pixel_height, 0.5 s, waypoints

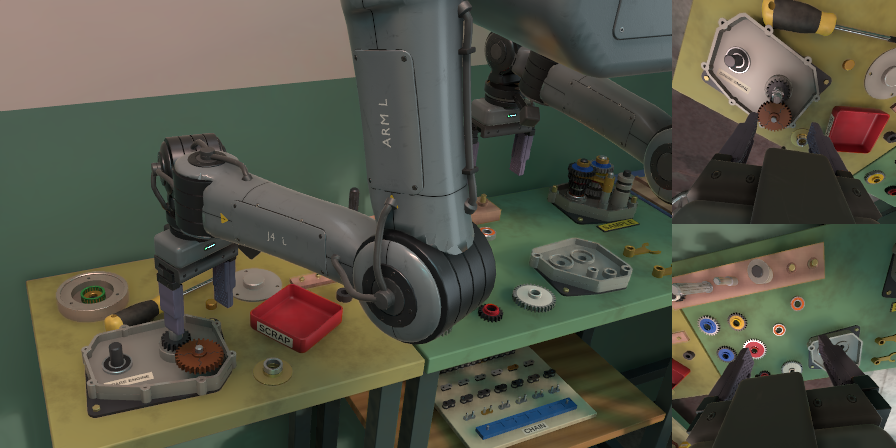R 293 526 1129, 0 100 0, 91 0 41, 94. L -147 586 784, 0 100 1, 66 0 75, 72. Base. Camera 682, 3 50 87, 100 -5 0

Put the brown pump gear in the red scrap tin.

R491169156500500500500 L198335068500500500500 B500500500
